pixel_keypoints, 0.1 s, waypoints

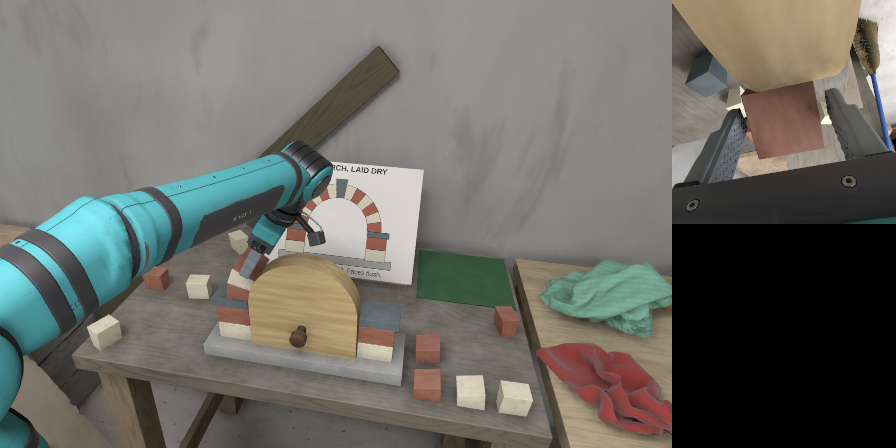R -162 72 882, -47 73 50, -21 46 -86, 66. Base. Camera 696, 2 -88 -48

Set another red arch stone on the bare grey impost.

R459456454446511467424544462 B500500500
